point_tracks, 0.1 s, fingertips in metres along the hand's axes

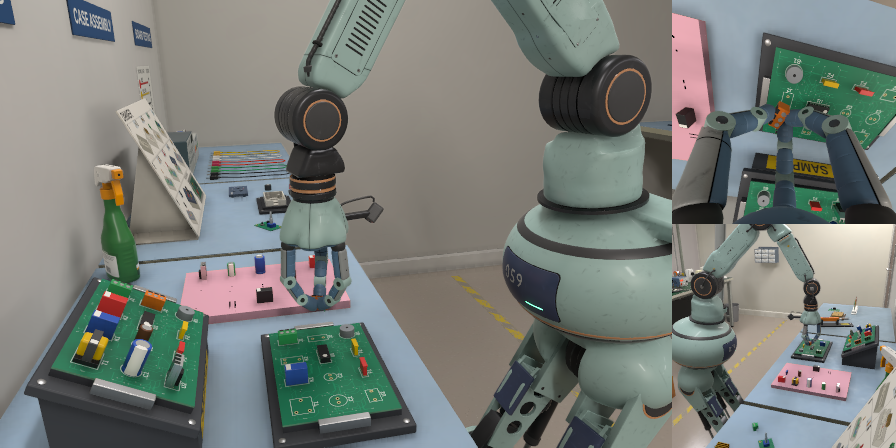R -26 106 721, 2 95 32, -11 32 -94, 7, tips 0 -19 146, 7 5 143, -6 5 145. Base. Camera 400, -3 -95 -31
0: (313.3, 217.2, 0.682)
1: (317.9, 294.5, 0.734)
2: (315.1, 303.5, 0.708)
3 thumb: (0.000, -0.019, 0.146)
4 index: (0.007, 0.005, 0.143)
5 middle: (-0.006, 0.005, 0.145)
base: (0.000, 0.000, 0.000)

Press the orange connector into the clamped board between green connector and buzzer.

0: (313.9, 230.2, 0.680)
1: (316.2, 307.4, 0.731)
2: (317.3, 315.9, 0.707)
3 thumb: (0.000, 0.002, 0.134)
4 index: (-0.006, -0.008, 0.132)
5 middle: (0.009, -0.016, 0.129)
